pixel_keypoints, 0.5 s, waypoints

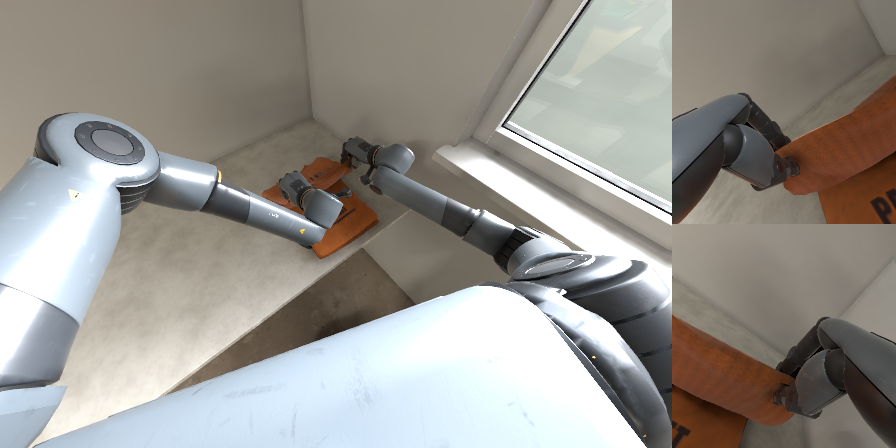R 33 -213 767, -30 17 94, -55 -84 -2, 2, tips 12 32 123, 24 49 124, 6 52 126, -13 48 121. L -127 -97 697, -28 18 94, 56 83 1, 2, tips 19 -34 124, 24 -53 126, 6 -52 125, -13 -48 121. Base. Head -18 58. Camera 730, 0 -53 -85

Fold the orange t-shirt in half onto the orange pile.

R530405523516428519515424519t511541479i498476487m500486492r501494497 L473459524467475521465471520t504459478i498529485m500512493r500500500 B500500500
